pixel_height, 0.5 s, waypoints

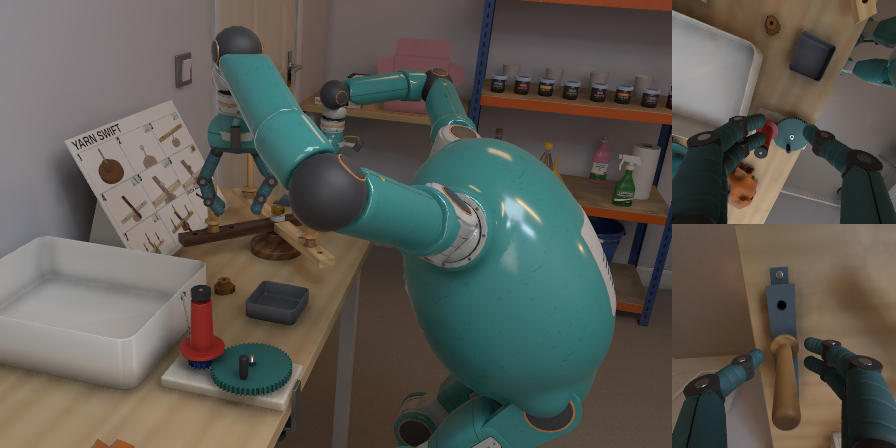R 13 551 1602, 0 100 -1, -26 -1 -96, 44, tips 0 -31 146, 12 30 147, -12 30 147. L -134 372 968, 0 100 -1, 100 0 6, 40, tips 0 30 146, 12 -28 146, -12 -28 147. Base. Camera 617, 2 38 93, 100 -6 0

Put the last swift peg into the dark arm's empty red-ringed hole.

R328191049501500500501t500500500i500500500m500499500 L236203245500500500501t500500500i500500500m500500500 B500500500
